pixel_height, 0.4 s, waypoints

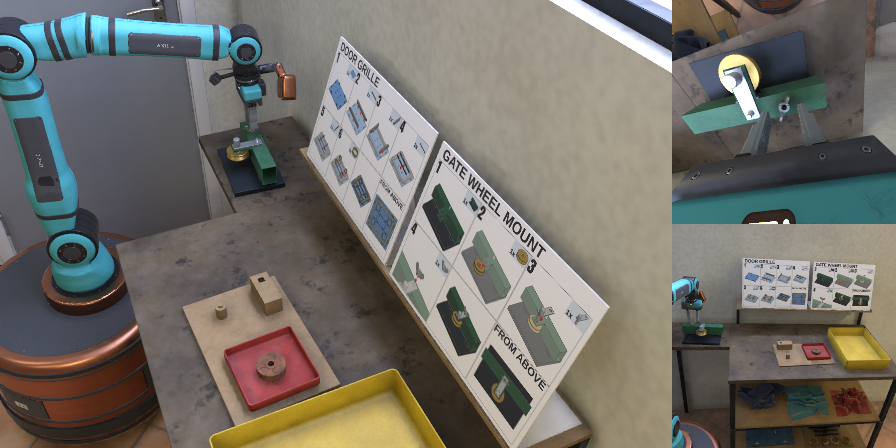R -231 1000 1608, 0 100 -1, -33 1 94, 38. Base. Camera 1123, 0 65 76, 100 0 0

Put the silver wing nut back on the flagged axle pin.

R251128098500500500500 B500500500
